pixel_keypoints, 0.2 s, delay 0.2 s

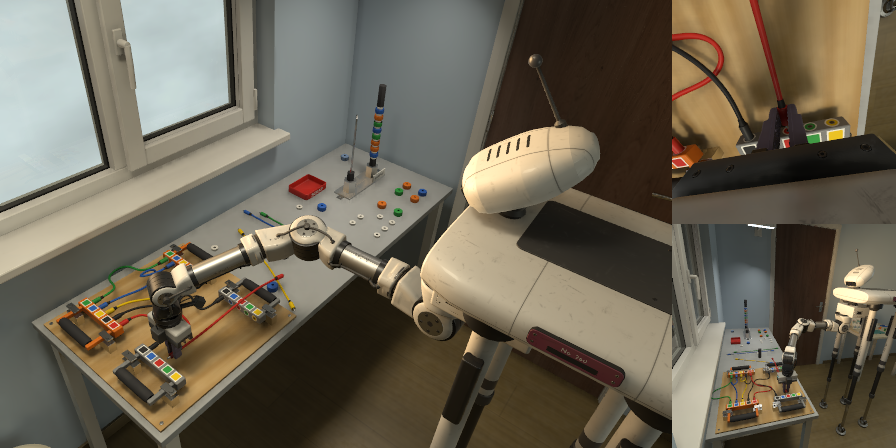R -418 329 1345, -7 80 60, 79 41 -45, 12. Base. Camera 1155, 7 -80 -60

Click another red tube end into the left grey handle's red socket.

R328651494331695491336701495 B500500500
